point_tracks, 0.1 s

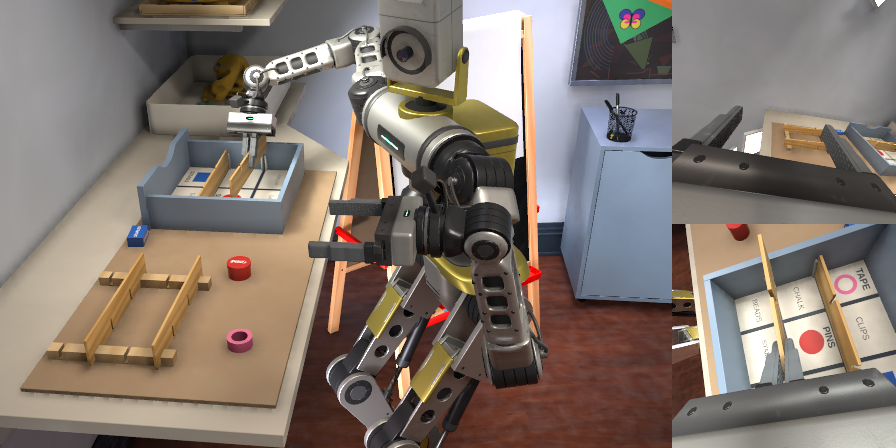R -213 -146 1838, -8 99 -7, -99 -7 15, 4. L -10 5 1016, -97 -3 23, 22 -46 86, 110. Base. Camera 859, -1 -88 -48
0: (251.8, 114.0, 1.846)
1: (252.3, 163.0, 1.836)
2: (242.5, 162.4, 1.839)
10: (416.9, 229.3, 0.988)
11: (337.9, 205.0, 1.071)
12: (316.2, 250.5, 0.960)
base: (0.000, 0.000, 0.000)

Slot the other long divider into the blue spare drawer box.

0: (250.9, 117.5, 1.851)
1: (252.1, 166.2, 1.841)
2: (243.9, 166.0, 1.843)
10: (417.0, 229.4, 0.988)
11: (338.0, 205.0, 1.071)
12: (316.2, 250.5, 0.960)
